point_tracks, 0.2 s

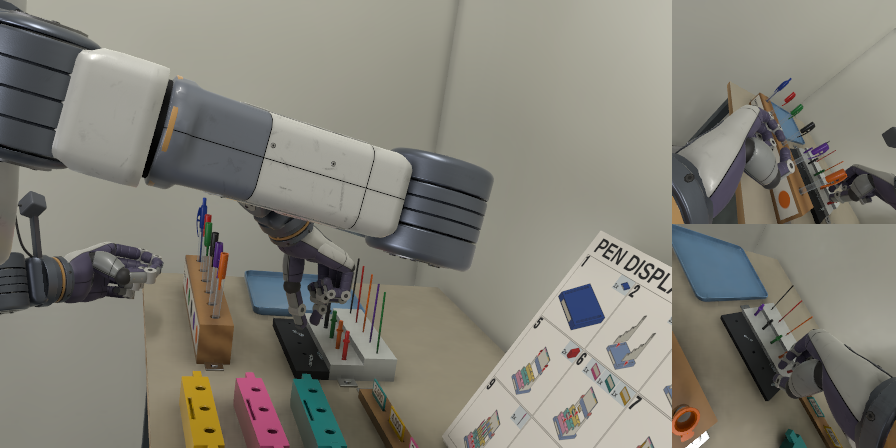R -36 124 1157, -8 97 21, 73 -8 68, 2, tips 15 35 124, 16 59 125, 6 44 75, -10 40 66, -22 39 59. L -234 63 1191, 97 16 18, 14 25 -96, 3, tips 18 -34 106, 18 -61 108, 6 -43 74, -10 -40 66, -21 -40 59. Camera 1245, 13 -96 -23
0: (315.0, 228.1, 1.132)
1: (301.8, 317.3, 1.150)
2: (313.9, 314.8, 1.165)
3: (0.015, 0.035, 0.124)
4: (0.016, 0.059, 0.125)
5: (0.006, 0.044, 0.075)
6: (-0.010, 0.040, 0.066)
7: (-0.022, 0.039, 0.059)
10: (73.7, 256.1, 1.169)
11: (163.4, 271.7, 1.180)
12: (164.2, 266.7, 1.202)
13: (0.018, -0.034, 0.106)
14: (0.018, -0.061, 0.108)
15: (0.006, -0.043, 0.074)
16: (-0.010, -0.040, 0.066)
17: (-0.021, -0.040, 0.059)

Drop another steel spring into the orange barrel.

0: (318.8, 241.6, 1.123)
1: (305.5, 331.3, 1.141)
2: (317.6, 328.5, 1.156)
7: (-0.021, 0.039, 0.060)
10: (73.6, 256.1, 1.169)
11: (163.3, 271.7, 1.180)
12: (164.1, 266.6, 1.202)
14: (0.017, -0.060, 0.108)
